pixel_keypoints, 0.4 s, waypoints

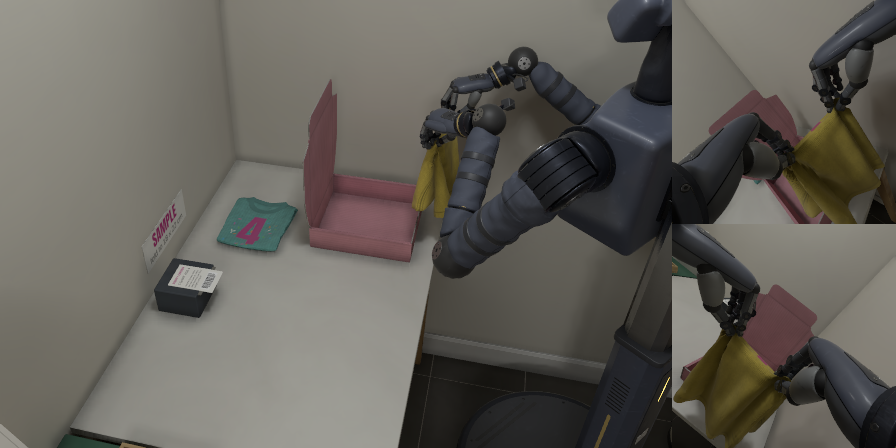R 303 -277 1830, -34 78 53, -94 -28 -19, 0, tips 14 39 124, 22 52 126, 3 55 126, -13 48 122, -28 49 109. L 250 -205 1741, -16 52 84, 63 70 -32, 0, tips 19 -41 124, 23 -54 127, 7 -50 125, -13 -47 122, -28 -49 109. Base. Camera 1264, 0 -77 -63

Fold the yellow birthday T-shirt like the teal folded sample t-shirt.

R635280499618342499611339499t508540477i496474487m502486492r500499500l500500500 L613328499602379499596371499t503462477i495528486m498510494r500500500l500500500 B591507587
